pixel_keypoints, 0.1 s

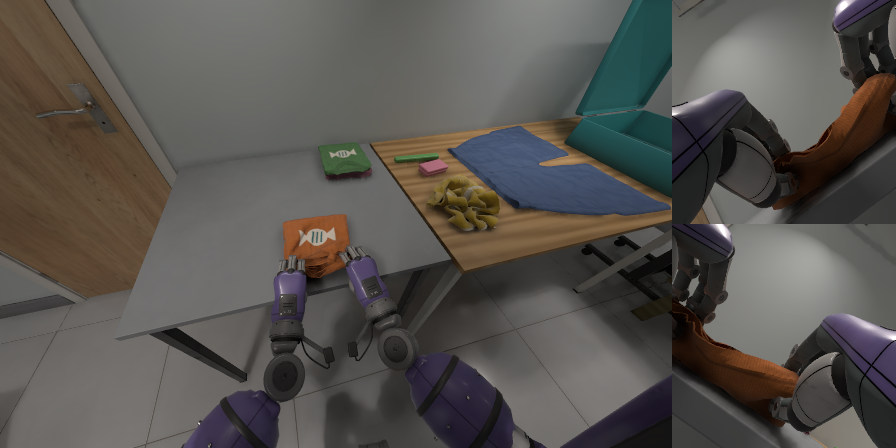R 25 91 563, -27 -25 93, -24 -92 -32, 5, tips 15 39 123, 21 58 125, 4 59 125, -12 54 122. L -92 110 546, -10 -28 95, -3 96 28, 5, tips 16 -39 123, 21 -59 125, 5 -59 125, -13 -55 122. Base. Head -11 47. Camera 1283, 0 -68 -73

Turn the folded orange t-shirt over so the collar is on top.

R528586497510559499507542495t500493501i500504500m500504500r500508500 L458608496462573499462555495t499508501i500496500m499496500r500492500 B500500500 E501500
